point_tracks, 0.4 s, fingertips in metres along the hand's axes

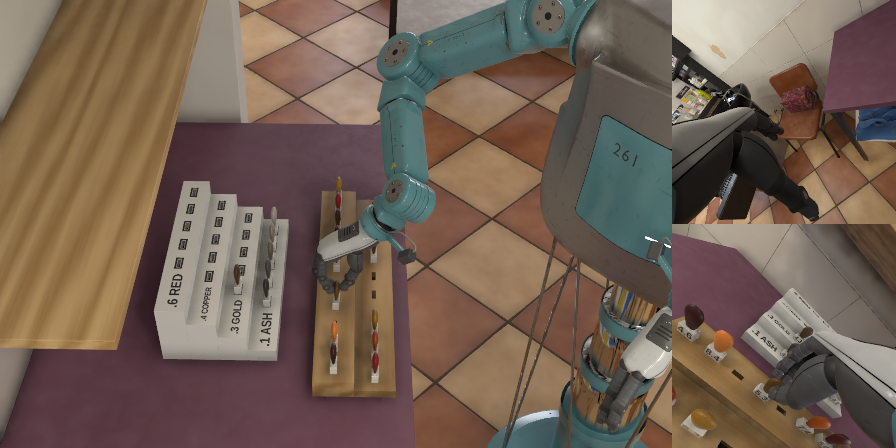R 1 106 1597, -7 74 67, -100 -6 -3, 8, tips 15 34 125, 24 57 125, 6 56 126. L 394 225 1205, 0 74 67, 72 -47 51, 96, tips 15 12 123, 21 -106 124, 4 -106 125. Base. Camera 1247, 0 -74 -67
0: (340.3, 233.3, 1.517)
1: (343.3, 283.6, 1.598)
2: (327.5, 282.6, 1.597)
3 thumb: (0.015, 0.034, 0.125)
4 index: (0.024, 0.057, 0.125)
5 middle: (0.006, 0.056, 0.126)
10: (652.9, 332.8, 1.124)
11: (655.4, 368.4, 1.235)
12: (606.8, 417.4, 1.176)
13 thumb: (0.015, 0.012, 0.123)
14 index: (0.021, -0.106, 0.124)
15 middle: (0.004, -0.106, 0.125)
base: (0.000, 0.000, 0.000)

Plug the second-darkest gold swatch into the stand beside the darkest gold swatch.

0: (322.9, 204.9, 1.489)
1: (324.6, 257.4, 1.570)
2: (313.1, 256.7, 1.569)
3 thumb: (0.017, 0.053, 0.117)
4 index: (0.022, 0.049, 0.122)
5 middle: (0.005, 0.049, 0.121)
10: (652.9, 332.9, 1.124)
11: (655.3, 368.4, 1.235)
12: (606.7, 417.4, 1.176)
